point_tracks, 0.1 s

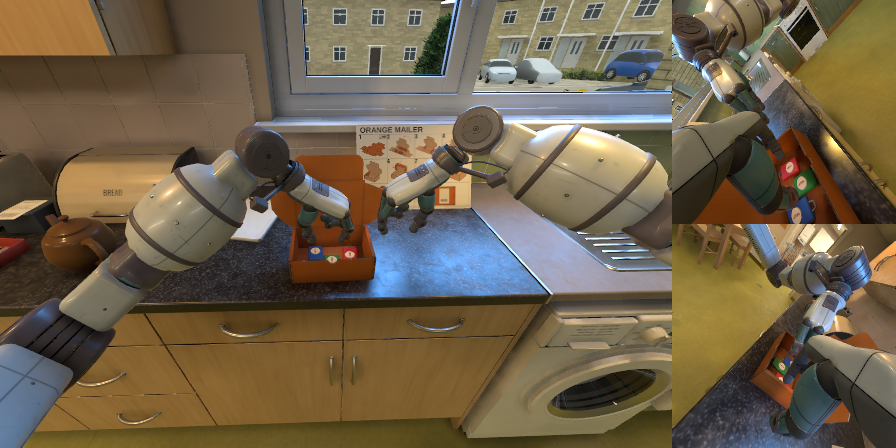R 151 8 615, -1 72 70, -100 4 -6, 31, tips 21 22 153, 22 94 155, 8 54 93. L -22 31 617, -3 66 75, -100 2 -6, 31, tips 21 -23 153, 22 -93 155, 9 -54 93. Base. Head 0 34. Camera 489, 0 -83 -56
0: (409.1, 185.1, 0.531)
1: (408.9, 225.8, 0.617)
2: (387.8, 226.8, 0.614)
3: (0.021, 0.022, 0.153)
4: (0.022, 0.094, 0.155)
5: (0.008, 0.054, 0.093)
10: (325.6, 199.3, 0.527)
11: (315.1, 236.4, 0.615)
12: (336.3, 235.8, 0.618)
13: (0.021, -0.023, 0.153)
14: (0.022, -0.093, 0.155)
15: (0.009, -0.054, 0.093)
base: (0.000, 0.000, 0.000)
head: (-0.001, 0.593)

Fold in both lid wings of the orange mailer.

0: (409.6, 182.8, 0.530)
1: (407.7, 223.3, 0.618)
2: (386.9, 224.5, 0.612)
4: (0.022, 0.093, 0.155)
5: (0.008, 0.054, 0.094)
10: (320.5, 196.3, 0.524)
11: (312.0, 233.2, 0.615)
12: (333.0, 232.8, 0.616)
13: (0.021, -0.024, 0.153)
head: (-0.003, 0.593)
